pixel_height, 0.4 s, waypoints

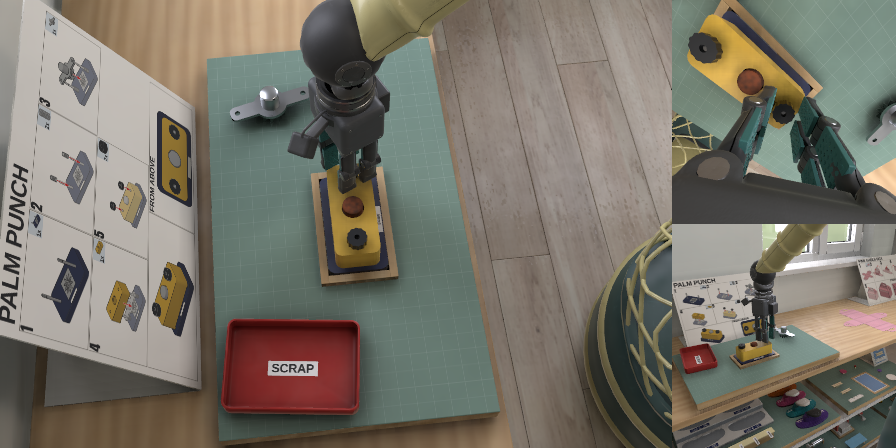R -6 856 518, 1 100 0, -52 0 86, 29. Camera 964, -2 89 45, 100 3 0

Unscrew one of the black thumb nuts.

R347164105500500500500
